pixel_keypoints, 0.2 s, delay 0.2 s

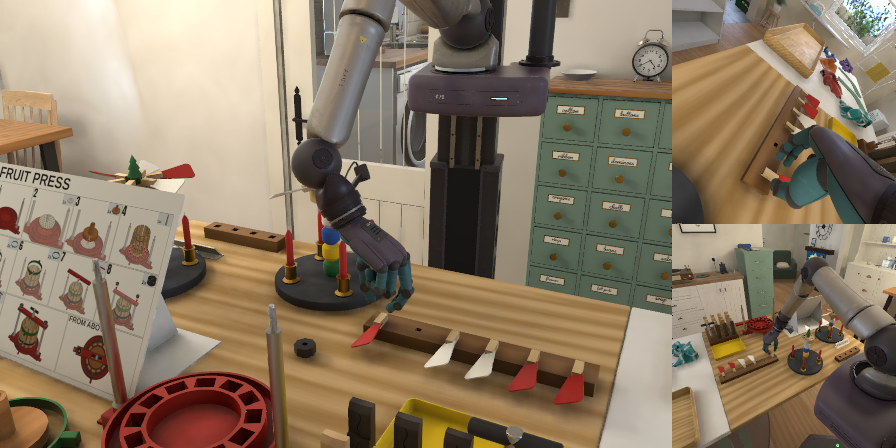R 73 117 982, -2 92 39, 87 21 -44, 23, tips 15 28 124, 24 66 125, 6 66 126, -10 41 65, -21 39 59. Base. Camera 537, -3 -93 -36

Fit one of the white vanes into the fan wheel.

R548527510534624509554634511t500500500i500500500m500500500r500500499l500500500
